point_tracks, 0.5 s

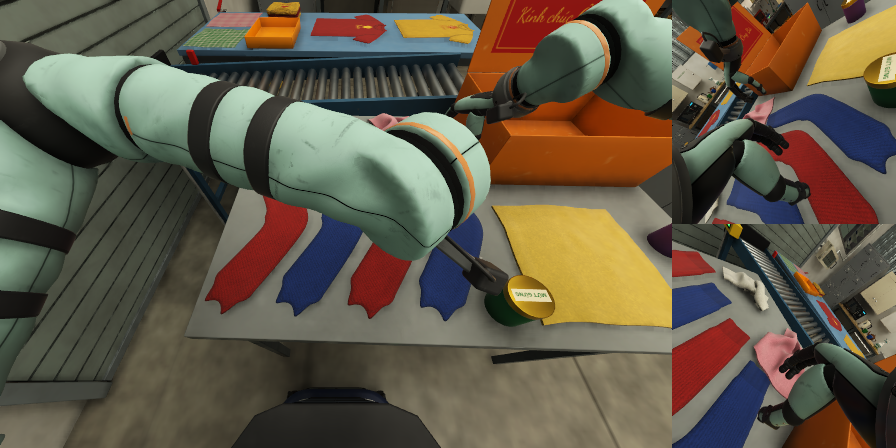R 227 -153 439, 1 58 82, -33 -77 55, 50, tips 13 8 105, 18 71 106, 3 71 105. L 105 16 335, 0 58 82, -51 70 -50, 50, tips 13 -8 105, 18 -71 106, 3 -71 105. Base. Head 0 36. Camera 402, 0 -57 -82
0: (484.4, 75.9, 0.341)
1: (463.0, 155.2, 0.420)
2: (440.9, 134.4, 0.458)
3: (0.013, 0.008, 0.105)
4: (0.018, 0.071, 0.106)
5: (0.003, 0.071, 0.105)
10: (435.3, 172.5, 0.237)
11: (396.8, 252.0, 0.317)
12: (413.6, 217.7, 0.352)
13: (0.013, -0.008, 0.105)
14: (0.018, -0.071, 0.106)
15: (0.003, -0.071, 0.105)
base: (0.000, 0.000, 0.000)
head: (0.001, 0.621)

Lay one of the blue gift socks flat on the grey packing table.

0: (456.3, 115.5, 0.408)
1: (443.2, 177.2, 0.488)
2: (423.7, 157.7, 0.525)
10: (477.6, 223.4, 0.274)
11: (434.0, 282.9, 0.355)
12: (445.9, 249.0, 0.390)
